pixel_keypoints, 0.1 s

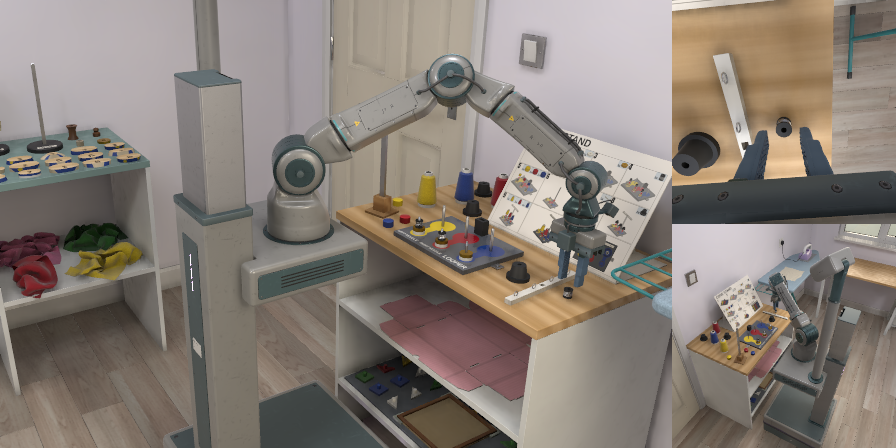R 512 116 1569, -2 92 39, 54 34 -77, 34. Base. Camera 1524, 1 -92 -39

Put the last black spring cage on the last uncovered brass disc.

R740505501722573501742588501 B500500500
